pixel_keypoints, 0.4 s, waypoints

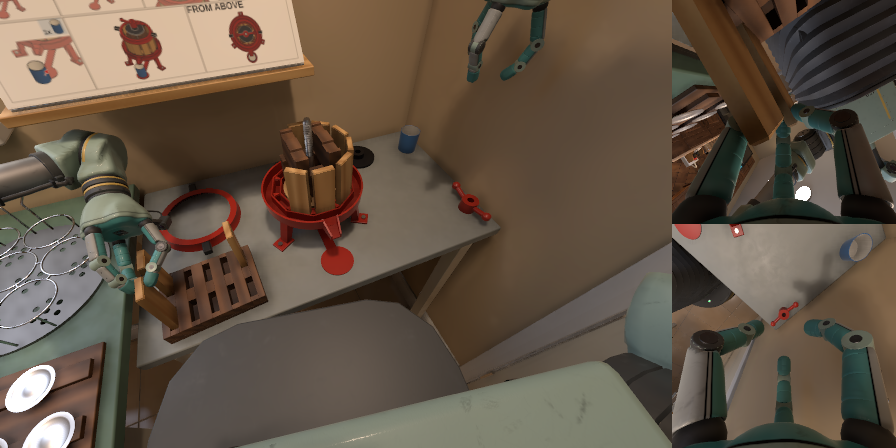R 260 -271 468, -1 62 78, 77 -49 40, 53, tips 0 -34 146, 30 17 146, -30 17 147. L -308 93 417, 43 88 -19, 88 -37 28, 4, tips 0 17 145, 4 -5 144, -5 -4 145. Base. Head -11 51. Camera 524, 0 -62 -78

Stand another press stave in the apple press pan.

R685135500t500500500i500500500m500500500 L243502407305580451266616409t500472481i468520466m534521465 B500500500
